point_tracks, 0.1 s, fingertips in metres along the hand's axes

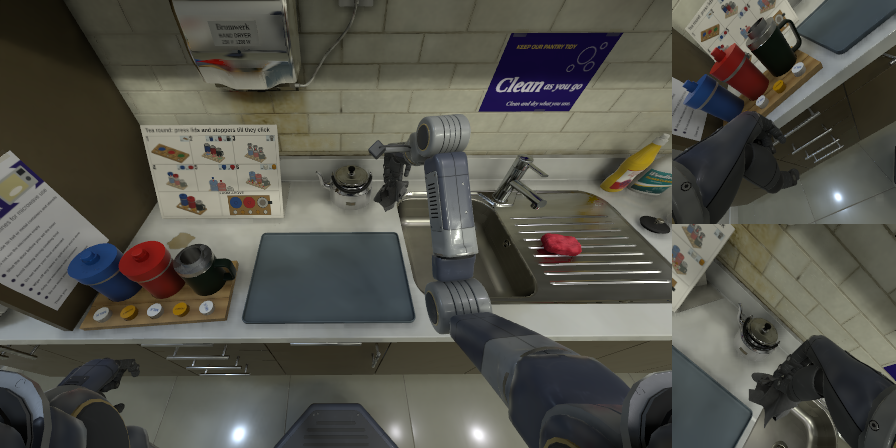R 141 -116 662, -2 59 81, -18 -79 58, 0, tips 15 39 125, 22 50 126, 4 50 126, -13 47 122, -28 49 109. L -432 341 523, 0 66 75, 0 75 -66, 29, tips 15 -16 124, 15 -77 125, 6 -43 74, -10 -40 66, -22 -39 59. Base. Head 0 49. Camera 651, 0 -66 -75
0: (399.2, 139.2, 0.565)
1: (390.1, 181.3, 0.656)
2: (387.8, 176.0, 0.668)
3 thumb: (0.015, 0.039, 0.125)
4 index: (0.022, 0.050, 0.126)
5 middle: (0.004, 0.050, 0.126)
6 ring: (-0.013, 0.047, 0.122)
7 little: (-0.028, 0.049, 0.109)
10: (81.5, 376.4, 0.433)
11: (118.9, 402.6, 0.507)
12: (131.7, 374.6, 0.539)
13 thumb: (0.015, -0.016, 0.124)
14 index: (0.015, -0.077, 0.125)
15 middle: (0.006, -0.043, 0.074)
16 ring: (-0.010, -0.040, 0.066)
17 little: (-0.022, -0.039, 0.059)
base: (0.000, 0.000, 0.000)
head: (0.000, 0.851)

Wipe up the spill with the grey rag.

0: (397.9, 139.1, 0.565)
1: (389.2, 181.3, 0.656)
2: (386.9, 175.9, 0.668)
3 thumb: (0.022, 0.084, 0.097)
4 index: (0.018, 0.022, 0.111)
5 middle: (0.005, 0.034, 0.118)
10: (80.5, 376.5, 0.434)
11: (118.3, 402.7, 0.508)
12: (131.1, 374.7, 0.540)
17 little: (-0.021, -0.039, 0.060)
base: (0.000, 0.034, 0.002)
